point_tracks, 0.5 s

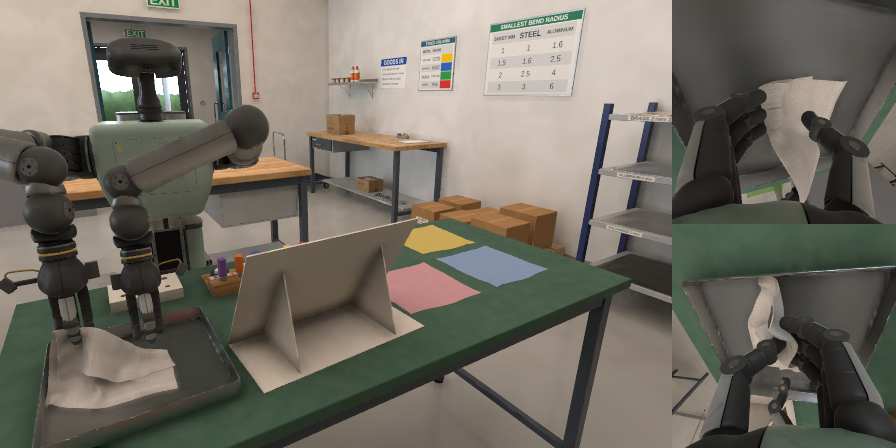R -488 208 776, 10 98 16, -50 -8 86, 0, tips 0 -6 143, 23 5 144, 0 11 147, -23 5 145. L -389 224 864, 14 99 7, 48 -1 -88, 40, tips 0 30 145, 23 -28 147, 0 -28 147, -23 -28 147. Base. Camera 537, 0 -95 -30
0: (61.5, 272.2, 0.757)
1: (74.4, 335.6, 0.767)
2: (74.8, 332.3, 0.784)
3: (0.000, -0.006, 0.143)
4: (0.023, 0.005, 0.144)
5: (0.000, 0.011, 0.147)
6: (-0.023, 0.005, 0.145)
10: (139.0, 274.1, 0.856)
11: (149.9, 333.7, 0.838)
12: (147.5, 327.4, 0.891)
13: (0.000, 0.030, 0.145)
14: (0.023, -0.028, 0.147)
15: (0.000, -0.028, 0.147)
16: (-0.023, -0.028, 0.147)
base: (0.000, 0.000, 0.000)

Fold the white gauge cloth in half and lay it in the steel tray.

0: (61.2, 272.3, 0.757)
1: (74.1, 335.7, 0.767)
2: (74.5, 332.4, 0.784)
3: (0.000, 0.000, 0.140)
4: (0.023, 0.004, 0.144)
5: (0.000, 0.004, 0.145)
10: (141.3, 283.8, 0.805)
11: (152.4, 346.6, 0.802)
12: (149.3, 336.0, 0.851)
13: (0.000, 0.028, 0.145)
14: (0.023, -0.027, 0.147)
15: (0.000, -0.027, 0.147)
16: (-0.023, -0.027, 0.147)
